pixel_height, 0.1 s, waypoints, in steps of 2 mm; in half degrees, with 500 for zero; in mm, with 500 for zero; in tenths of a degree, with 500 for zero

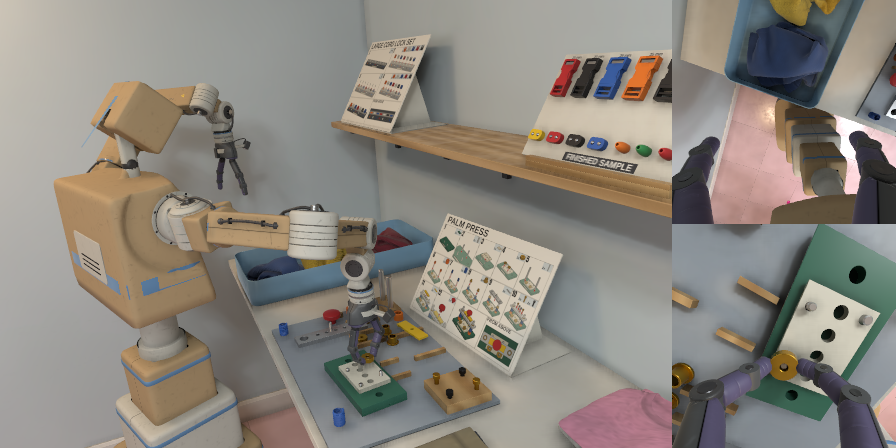R 5 677 1085, 0 100 0, -70 0 -71, 22, tips 0 -20 146, 0 19 147. L -368 365 1617, 0 100 0, 67 0 -74, 126, tips 0 75 146, 0 -74 147. Base. Camera 1497, -3 30 95, 99 10 0

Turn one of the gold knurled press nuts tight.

R367354410500605500487t500515494i500476490 L231187566500500500500 B500501500
